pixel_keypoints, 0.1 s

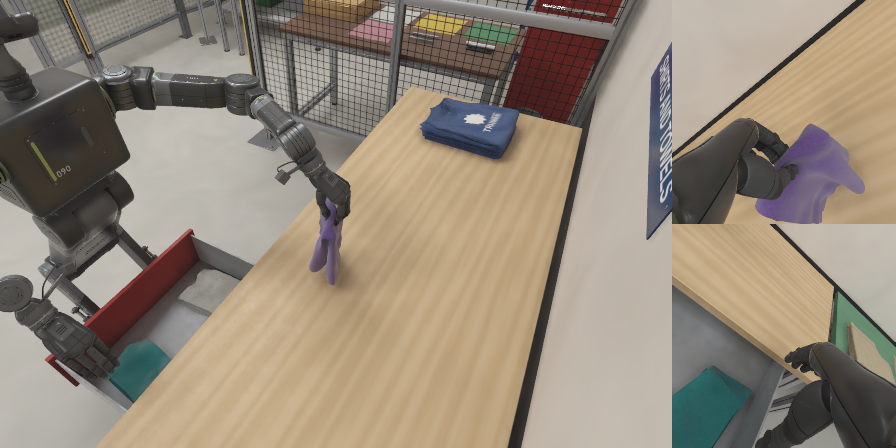R -556 300 936, 0 69 72, 89 33 -32, 96, tips 15 -12 123, 21 106 124, 4 106 125, -13 107 122, -28 103 103. L -11 -17 1060, -3 68 73, -90 -34 27, 1, tips 22 -43 122, 23 -62 127, 5 -56 126, -13 -50 122, -28 -51 109. Base. Camera 1761, 0 -69 -72

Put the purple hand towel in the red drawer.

R236651501244675499277707502t500500500i500500500m500500500l500501499 L496437501493487500497490502t499464478i497528487m499514493r500500500l500500500 B496465500
